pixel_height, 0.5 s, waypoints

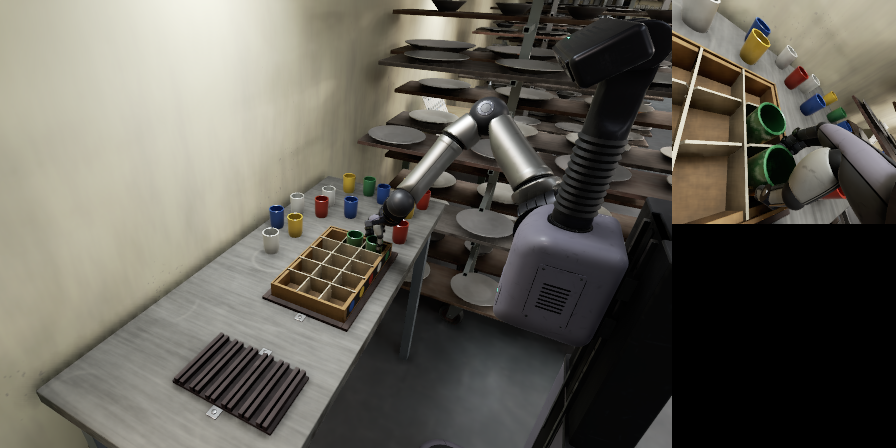R 135 632 984, -2 100 0, -32 0 95, 43, tips 13 9 105, 20 65 106, 5 65 106, -9 36 47. Base. Camera 696, 2 50 86, 100 -4 0

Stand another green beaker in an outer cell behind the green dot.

R375231094500500500521t500491500i500513500m500512500r500499504 B500500500
